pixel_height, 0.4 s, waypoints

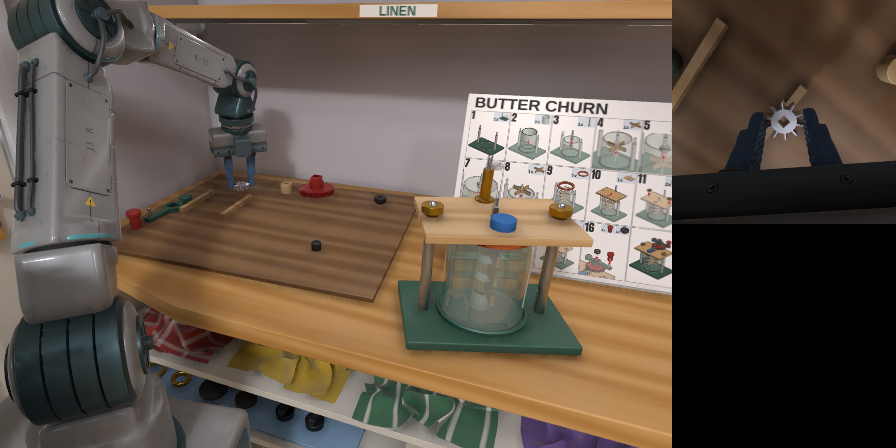R -208 326 937, -5 99 14, 91 -1 41, 33. Base. Camera 390, 0 42 91, 100 0 0

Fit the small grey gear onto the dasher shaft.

R274186095499532501467
